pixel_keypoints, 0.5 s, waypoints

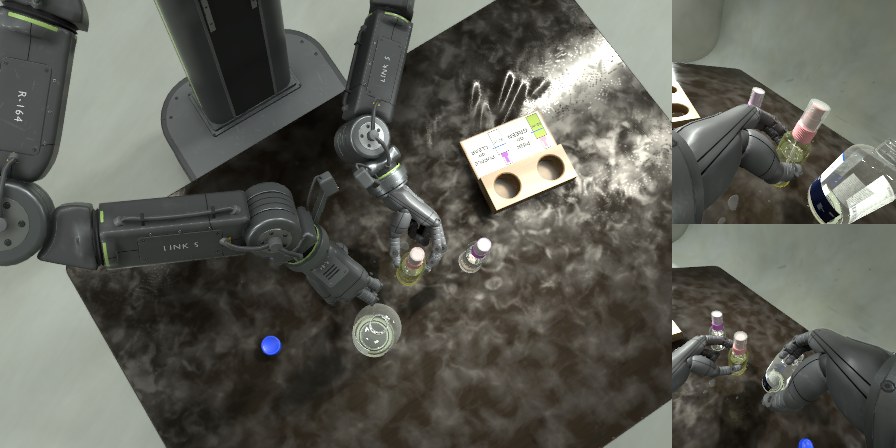R 28 64 1108, 19 4 98, 67 73 -15, 50, tips 12 8 104, 20 71 105, 6 70 105, -8 34 56, -18 33 50. L 118 58 1211, -9 98 20, -100 -10 2, 31, tips 12 -15 105, 19 -59 106, 5 -59 105, -8 -36 47, -18 -35 43. Base. Camera 1287, 0 -24 -97

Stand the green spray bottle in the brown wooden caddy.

R446596463455541462496581464t499500500i500500500m500500500r500500500l500499500 L626325474611446473635446474t502474493i499515496m500511496r500500500l501501501 B500500500
